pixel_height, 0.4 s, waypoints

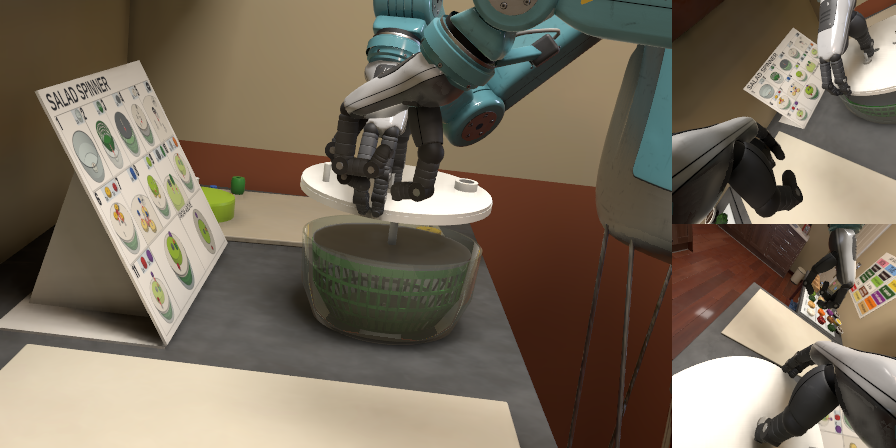R 78 215 1029, 6 98 17, -31 18 -93, 79, tips 14 1 125, 21 94 126, 5 95 125. L 56 179 801, 0 100 0, 88 0 -47, 10, tips 18 -29 107, 18 -65 108, 7 -44 74. Base. Camera 402, 3 25 97, 99 -11 0

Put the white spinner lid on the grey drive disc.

R383195177496504499485t500512501i500492501m500493500 L377200222500500500499t500500500i500500500m500500500 B500500500
